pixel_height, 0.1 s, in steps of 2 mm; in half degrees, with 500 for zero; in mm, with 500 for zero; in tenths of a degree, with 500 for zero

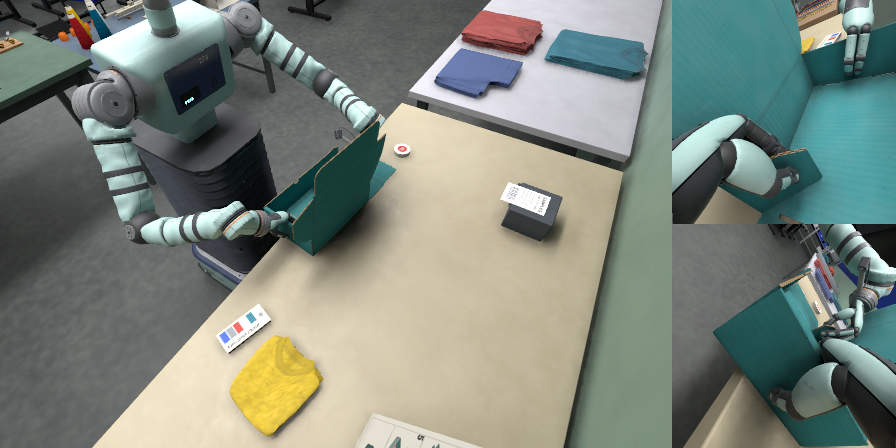R -166 772 560, 22 97 -5, 63 -10 77, 4, tips 14 38 102, 17 54 104, 3 56 103. L 12 752 704, -32 95 -6, -10 3 99, 0, tips 12 -34 103, 18 -43 105, 4 -44 103. Base. Camera 1579, -3 79 61, 100 4 0

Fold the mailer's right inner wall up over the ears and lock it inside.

R287236401499500501496t501516492i500492498m500502501 L349192409502501502500t505472485i497521488m500508496 B500500500
